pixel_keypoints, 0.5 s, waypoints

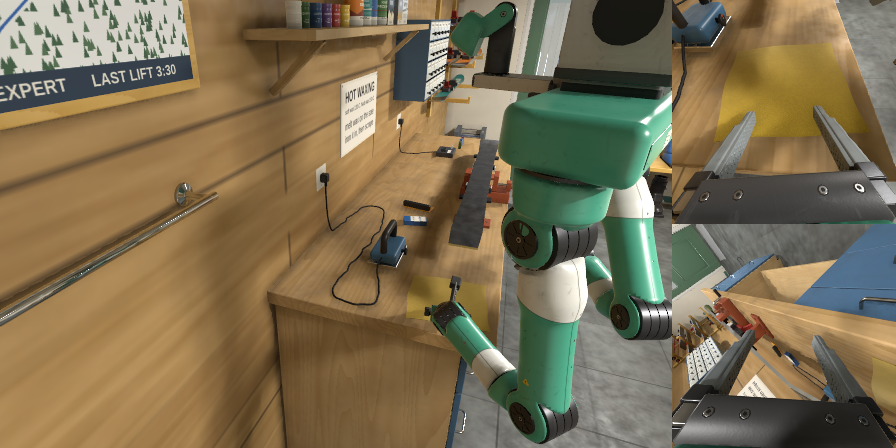R 581 97 1247, -1 11 99, -69 72 -9, 80. L 295 240 1107, 21 16 96, 97 11 -23, 80. Base. Camera 1590, 0 -90 -44

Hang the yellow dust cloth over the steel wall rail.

L609640505 B500500500
